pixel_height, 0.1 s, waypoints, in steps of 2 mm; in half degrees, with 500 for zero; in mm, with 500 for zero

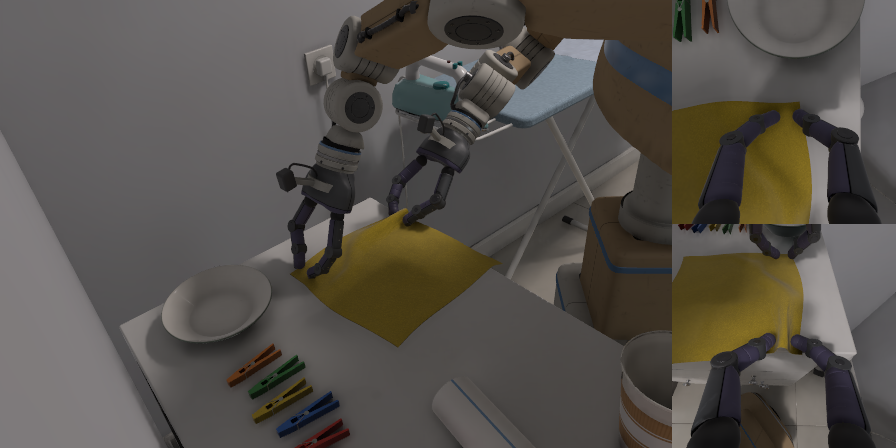R 42 488 724, -66 59 -47, -58 1 82, 17, tips 0 -18 147, 0 16 147. L -105 485 611, -38 87 -31, -63 0 78, 14, tips 0 18 146, 0 -12 147. Camera 1452, -8 56 82, 99 13 0

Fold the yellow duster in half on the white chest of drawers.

R401213479502500500483t500505499i500496500 L309266481501500498493t500496500i500504500
